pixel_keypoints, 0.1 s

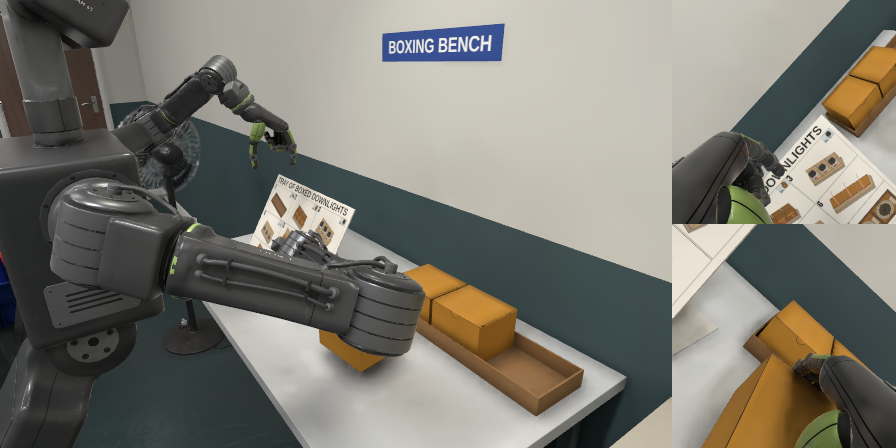R 32 180 937, 14 89 44, 75 -38 53, 96, tips 15 -12 122, 21 115 118, 4 113 121, -13 114 117, -28 109 99. L -143 -145 1047, 3 94 35, -96 13 -25, 47, tips 15 -4 125, 15 -89 126, 6 -43 74, -10 -41 66, -22 -39 59. Base. Camera 613, -3 -93 -36

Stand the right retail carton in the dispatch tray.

R510551492497645494536607491t498529503i500486505m500489502r500496501l500500500 L434327500424408501450404499i500500500m500500500r500500500l500500500 B500500500
